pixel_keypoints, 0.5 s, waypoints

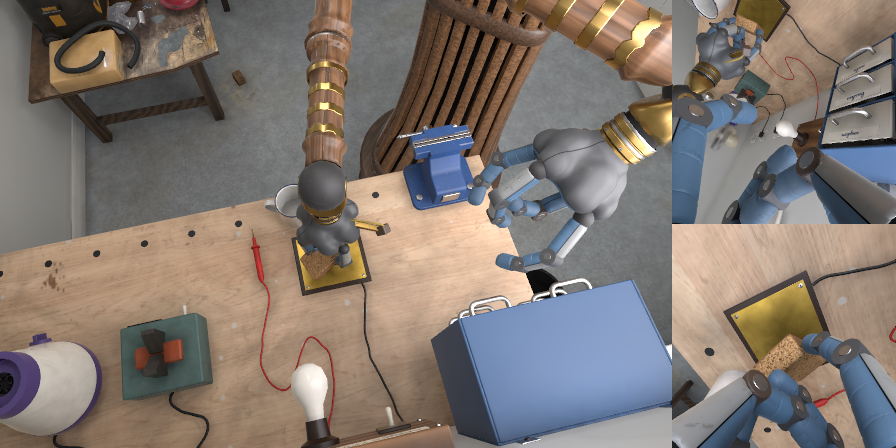R -12 43 983, 4 37 93, -85 51 -17, 0, tips 0 32 116, 39 2 187, 0 -8 151, -39 2 186. L 226 3 639, -59 53 61, 78 19 60, 0, tips 0 -35 117, 53 0 179, 0 3 155, -52 0 179. Camera 1047, -3 -37 -93

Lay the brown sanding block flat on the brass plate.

R495495517499525514492531513t500501502i494500499m500494495r506500498 L730427501659503503650498498t500500505i500500500m500505497r500500500
